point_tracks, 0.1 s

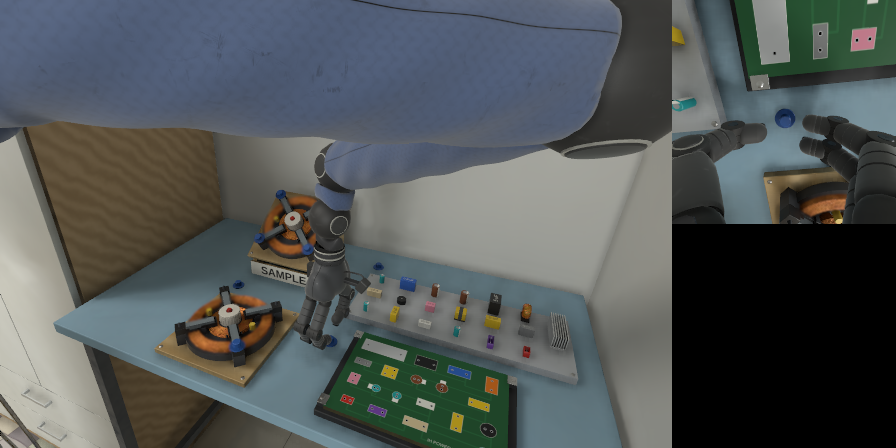R -16 227 810, -1 90 43, -53 36 -76, 40, tips 0 -32 158, 15 31 160, -15 30 160. Base. Camera 583, 1 -90 -44
0: (327.8, 283.0, 0.758)
1: (335.0, 322.4, 0.833)
2: (319.5, 338.6, 0.787)
3: (0.000, -0.032, 0.158)
4: (0.015, 0.031, 0.160)
5: (-0.015, 0.030, 0.160)
base: (0.000, 0.000, 0.000)

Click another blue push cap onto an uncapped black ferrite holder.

0: (328.8, 284.9, 0.758)
1: (335.9, 324.2, 0.833)
2: (320.4, 340.5, 0.787)
